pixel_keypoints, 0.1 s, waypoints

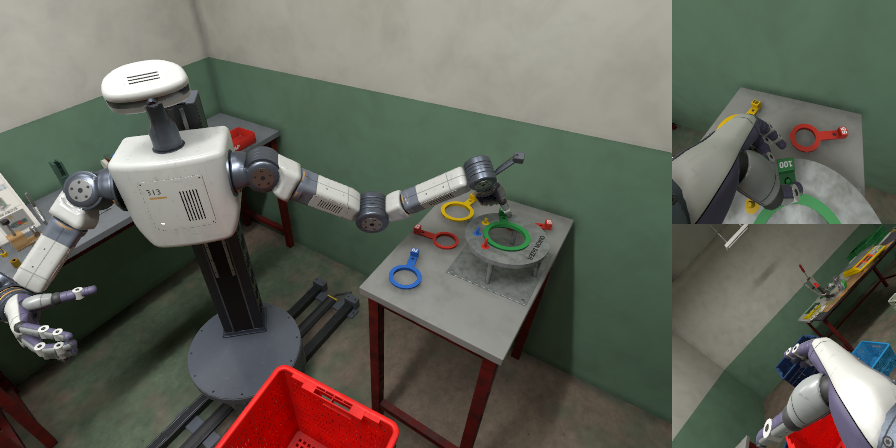R -450 156 722, 99 -10 12, 16 55 -82, 96, tips 15 -12 123, 21 106 124, 4 106 125, -13 107 122, -28 104 102. L 499 -48 1222, 57 73 38, -4 49 -87, 33, tips 15 -14 124, 15 -79 125, 6 -43 74, -10 -40 65, -21 -38 58. Base. Camera 1653, -7 -78 -62

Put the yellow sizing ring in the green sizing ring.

R170645500 L650409489671465482667451488t500500500i500500500m500500500r499500501l500500500 B500500500
